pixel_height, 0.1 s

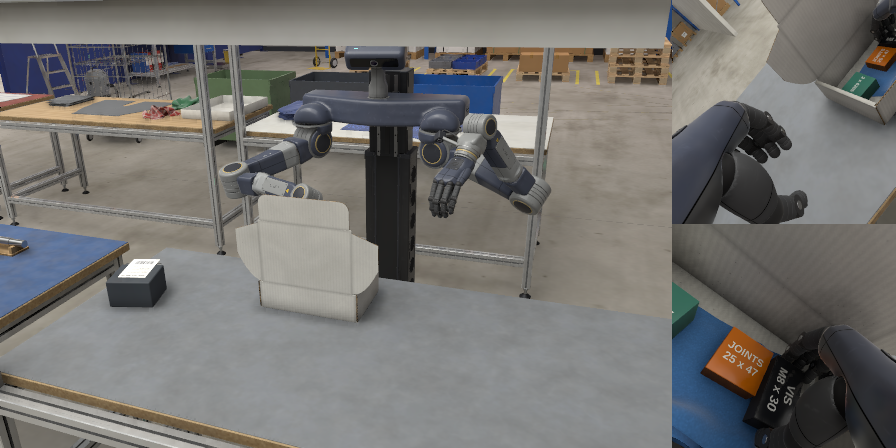R -124 759 1459, 0 100 0, -36 0 -93, 69, tips 15 5 125, 21 88 125, 4 88 126, -12 82 122, -27 86 109. L 260 558 1467, -7 99 -8, 68 11 73, 44, tips 15 -17 124, 21 -76 125, 4 -76 125, -12 -77 122, -27 -78 110. Base. Camera 793, -1 37 93, 100 3 0

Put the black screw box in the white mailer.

R297278049500500500507t500496500i500504500m500504500r500505500l501502500 L430198269498494502501t500500500i500500500m500500500r500500500l500500500 B500500500
